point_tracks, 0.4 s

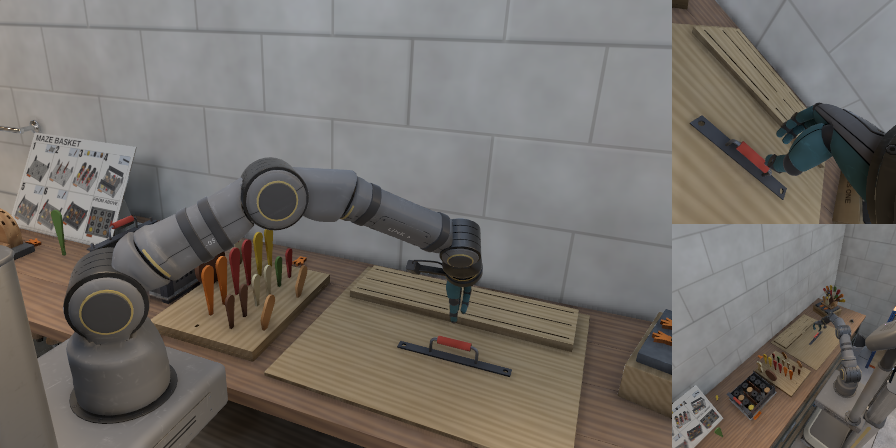R 228 166 1038, -1 93 37, 42 -34 84, 28, tips 13 19 104, 18 60 105, 4 60 105. Base. Camera 657, 1 -93 -38
0: (461.8, 253.3, 0.993)
1: (452.7, 317.1, 1.017)
2: (458.6, 305.0, 1.058)
3: (0.013, 0.019, 0.104)
4: (0.018, 0.060, 0.105)
5: (0.004, 0.060, 0.105)
base: (0.000, 0.000, 0.000)

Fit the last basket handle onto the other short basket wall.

0: (460.3, 267.5, 1.003)
1: (451.5, 330.3, 1.028)
2: (457.5, 317.7, 1.069)
